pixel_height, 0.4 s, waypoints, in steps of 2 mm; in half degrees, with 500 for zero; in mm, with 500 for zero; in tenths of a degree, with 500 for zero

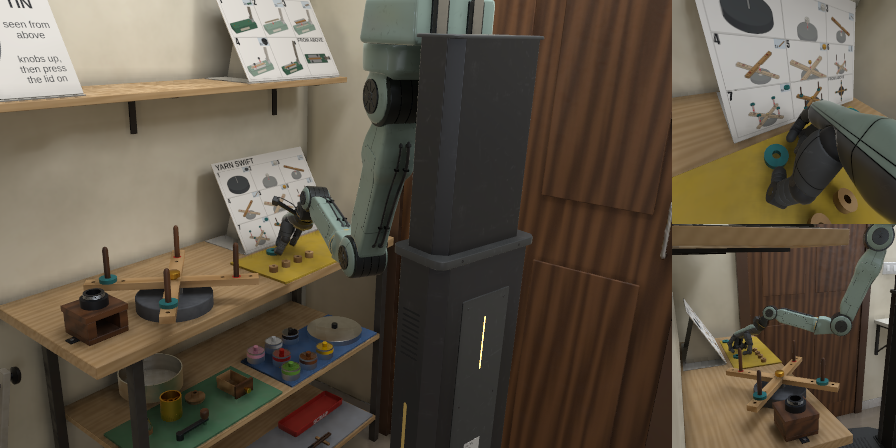R -167 665 1801, -42 91 -2, -4 0 100, 30, tips 22 22 130, 22 91 132, 8 52 90, -14 49 79. Base. Camera 1504, 1 30 95, 100 -2 0

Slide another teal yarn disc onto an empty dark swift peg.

R271254412500500500501t500500500i500500500m500500500r500500500 B500500500
